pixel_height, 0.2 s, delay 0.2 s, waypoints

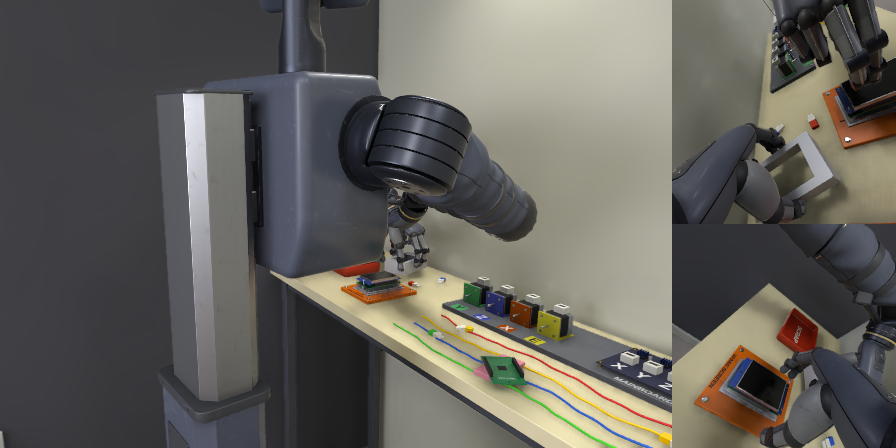R 135 355 1269, 0 100 -1, -48 1 88, 75, tips 15 2 125, 24 92 126, 7 91 125, -10 40 66, -22 39 60. L 197 396 1433, 0 100 -1, -74 0 68, 62, tips 15 -7 124, 24 -85 125, 7 -85 125, -10 -43 56, -22 -41 51. Base. Camera 440, 0 20 98, 100 0 0

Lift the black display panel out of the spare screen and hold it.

R378264074501497500501t500500500i500500500m499501500r500500501l501501499 L405265026501501500486t502464494i499519498m500518496r500501500l501500501
